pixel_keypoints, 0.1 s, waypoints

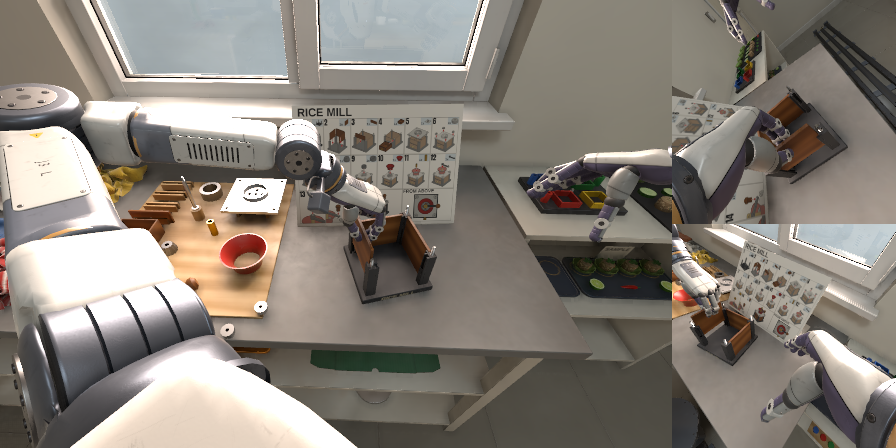R 384 -22 485, -40 76 51, -36 -65 67, 96, tips 15 -12 123, 21 106 124, 4 106 125, -13 107 122, -28 104 102. L 53 23 576, 3 72 70, -99 12 -9, 1, tips 15 -40 124, 23 -56 124, 6 -55 125, -10 -43 56, -22 -42 51. Base. Camera 540, 0 -72 -69

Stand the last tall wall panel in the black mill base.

R791384499758513500697451501t500500500i500500500r500500500l500500500 L525464538520531534528529533t500484494i499507497m499510495r500500500l501501501 B500500500
